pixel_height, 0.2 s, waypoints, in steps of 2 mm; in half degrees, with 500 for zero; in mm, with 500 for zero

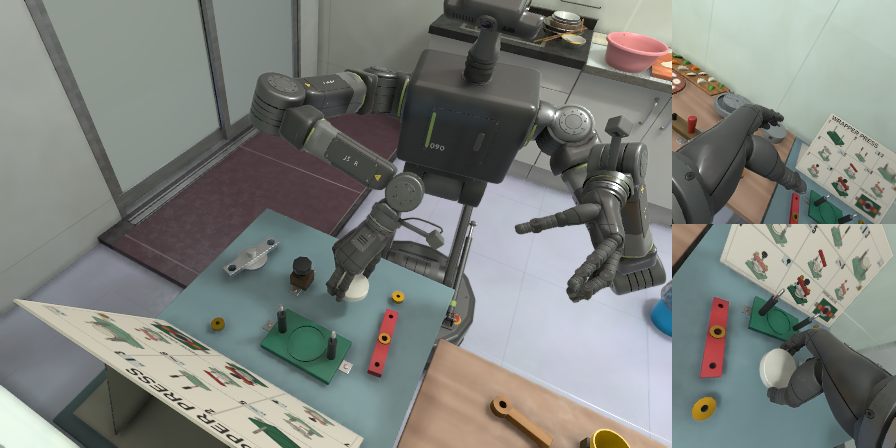R 74 666 497, -6 100 7, -76 0 -65, 64, tips 16 11 124, 23 92 127, 7 88 125, -10 41 57, -22 42 51. L 330 420 375, -88 40 -27, -26 9 96, 96, tips 15 12 123, 21 -106 124, 4 -106 125, -13 -107 122, -28 -104 102. Camera 1515, 4 71 71, 100 -6 0

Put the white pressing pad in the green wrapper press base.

R339289435500478500486t499514498i500500500m500487498r500500500l501499500 L547254547500500500500
